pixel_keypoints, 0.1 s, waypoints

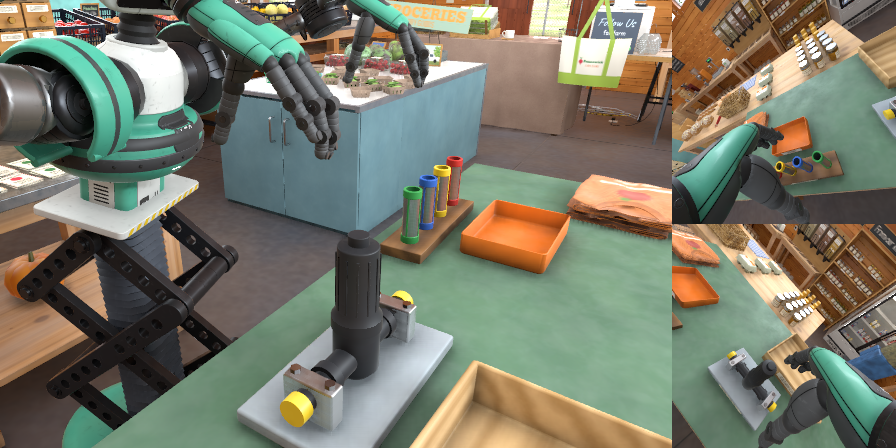R -64 -88 526, -1 91 42, 97 11 -23, 96, tips 15 -12 123, 21 106 124, 4 106 125, -13 107 122, -28 104 102. L 77 -241 847, -1 91 42, -97 -11 23, 96, tips 15 12 123, 21 -106 124, 4 -106 125, -13 -107 122, -28 -104 102. Base. Camera 441, 0 -91 -42

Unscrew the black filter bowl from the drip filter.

R431181500 L549163499 B533473504
